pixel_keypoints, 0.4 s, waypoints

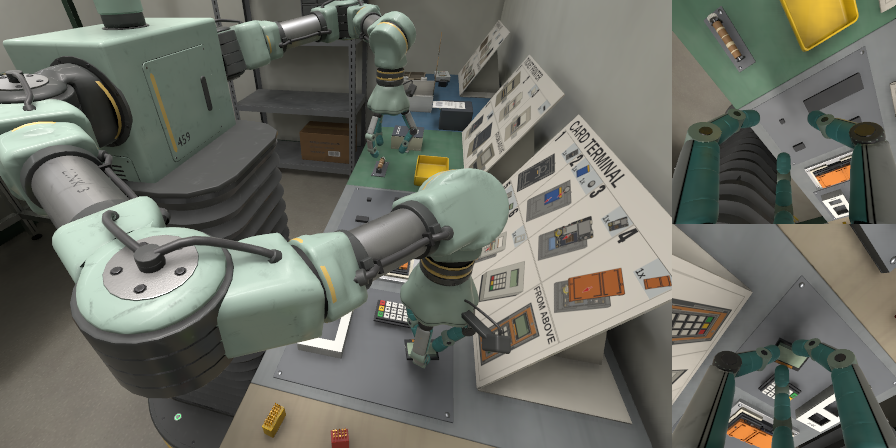R 134 173 495, 3 80 60, -100 -1 6, 21, tips 0 -14 145, 19 8 147, -19 8 147. L 123 -191 841, 3 80 60, 97 13 -22, 62, tips 0 39 147, 34 -19 147, -34 -20 147. Base. Camera 486, -3 -80 -60

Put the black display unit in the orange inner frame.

R587505631584589624570597601t500506498i485494494m515494494 L552309500567385499531381501t500500500i500500500m499500500 B500500500
